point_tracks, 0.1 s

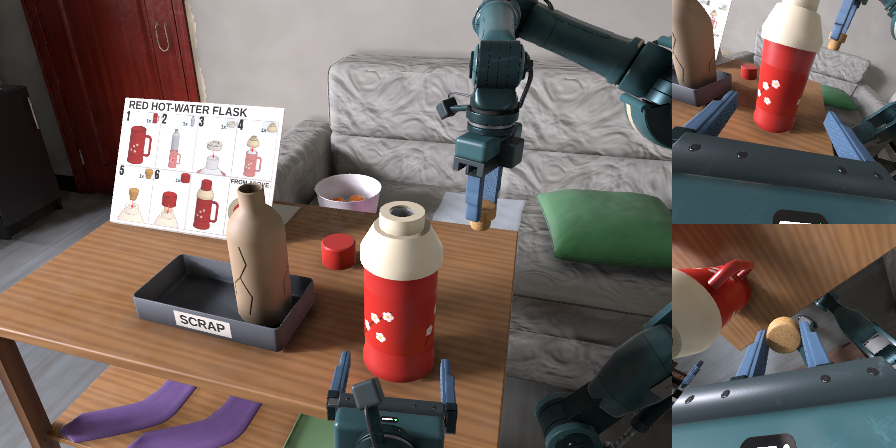R 219 -26 792, 3 87 49, 67 -38 64, 40. L 71 175 644, 16 -43 89, 99 5 -15, 110. Base. Camera 596, -4 -87 -48
0: (489.3, 128.9, 0.734)
1: (470.7, 213.0, 0.773)
2: (490.2, 198.7, 0.811)
10: (386.8, 446.2, 0.537)
11: (448.0, 371.3, 0.634)
12: (340.9, 362.0, 0.654)
base: (0.000, 0.000, 0.000)

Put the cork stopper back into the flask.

0: (487.6, 92.2, 0.702)
1: (470.2, 180.6, 0.745)
2: (487.2, 169.3, 0.777)
